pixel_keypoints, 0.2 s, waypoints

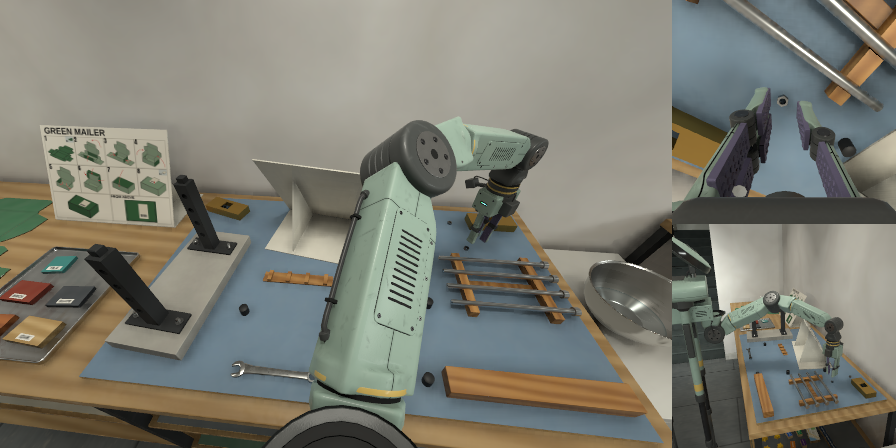R 384 30 694, 0 75 66, -88 31 -36, 24. Base. Camera 558, 0 -75 -66

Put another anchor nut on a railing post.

R657461500 B500500500
